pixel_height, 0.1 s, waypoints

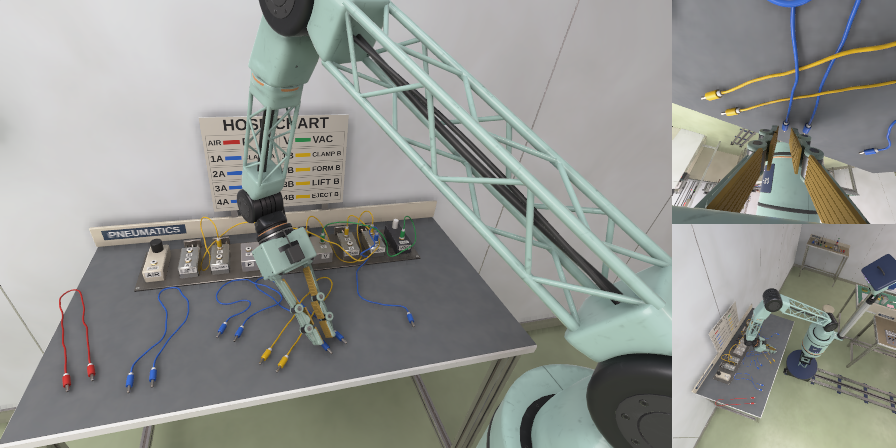R -1 678 553, 47 68 -56, 76 0 64, 24. Base. Camera 721, 3 56 83, 100 -5 0

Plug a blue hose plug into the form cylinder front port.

R320334031501500501500 B500501500
